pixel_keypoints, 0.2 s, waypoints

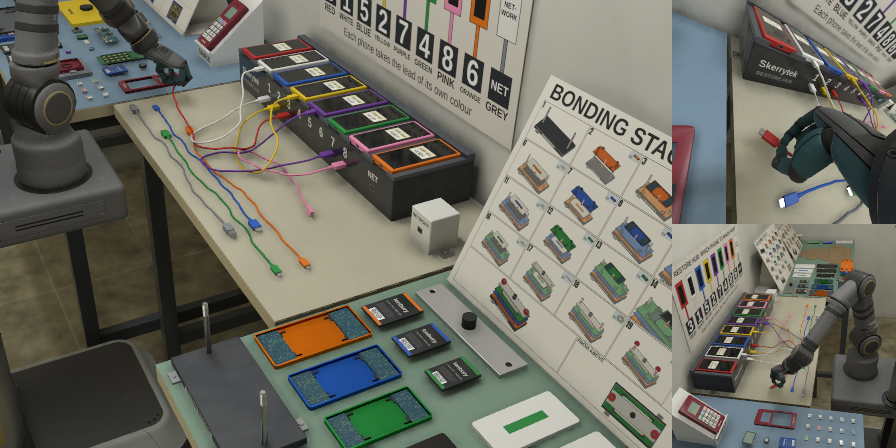R -368 -316 1912, -2 71 71, 97 19 -17, 0, tips 14 34 90, 16 46 91, 6 38 53. Base. Camera 802, 2 -84 -54

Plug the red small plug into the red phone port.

R345213500349279501358283497t502508495i502491495m500500501 B500500500
